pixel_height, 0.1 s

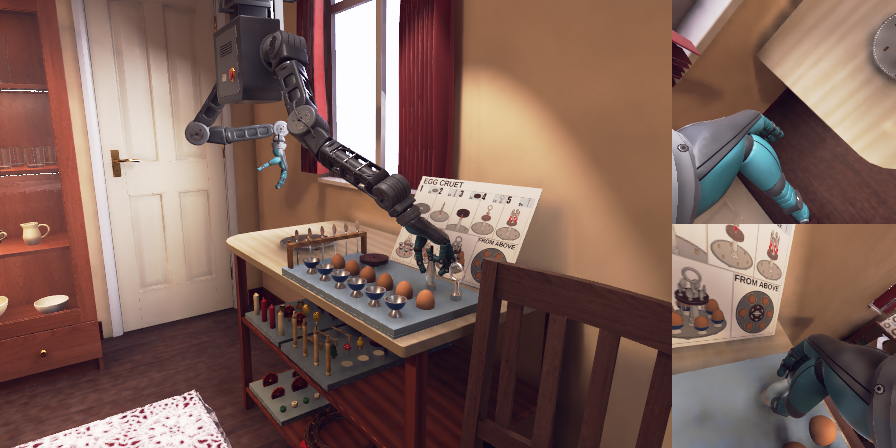R 239 359 1111, 0 100 -1, 95 0 -30, 31, tips 15 24 124, 24 70 125, 6 69 125, -10 40 66. L -301 225 2040, -66 71 -25, -65 -70 -30, 96, tips 15 12 123, 21 -106 124, 4 -106 125, -13 -107 122. Base. Camera 436, 0 21 98, 100 1 0

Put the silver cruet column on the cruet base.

R431268078500500500493t500504500i500496500m500495500r500500500 L268177211t500500500i500500500m500500500r500500500 B500500500
